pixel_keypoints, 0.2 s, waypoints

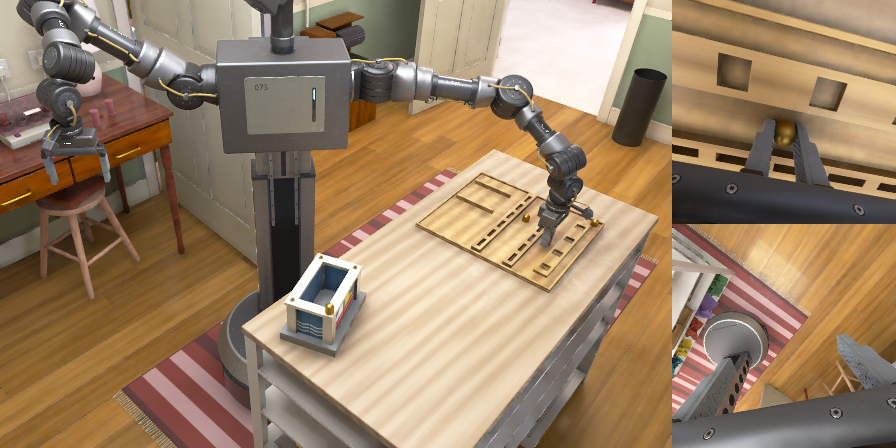R -612 -112 1439, -3 79 61, -99 6 -12, 110. L 637 49 1814, -3 79 61, -65 45 -61, 21. Base. Camera 1141, 3 -79 -61

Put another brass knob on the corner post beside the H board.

R234363500 L719470496707520500710516493 B500500500
